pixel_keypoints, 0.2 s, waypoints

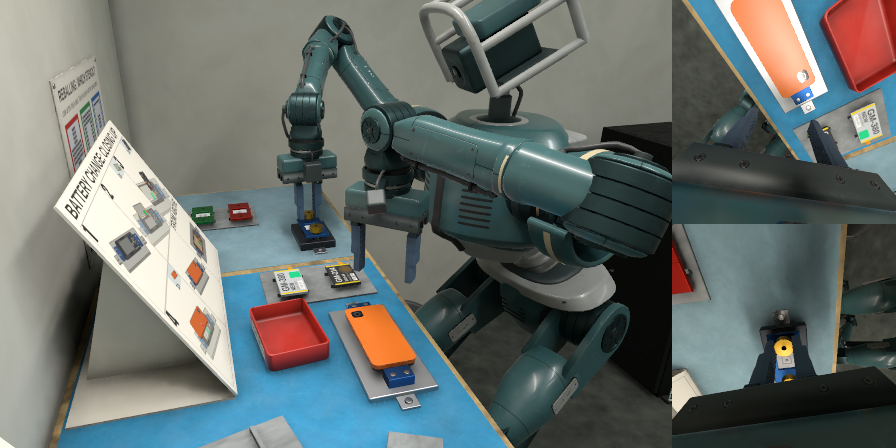R -56 -25 1084, 1 92 39, 94 -15 32, 23. L 71 64 780, 0 92 38, -88 -18 43, 70. Base. Camera 442, -1 -92 -39

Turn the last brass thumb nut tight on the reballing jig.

R470397500461485494482477506 L550448500 B500500500
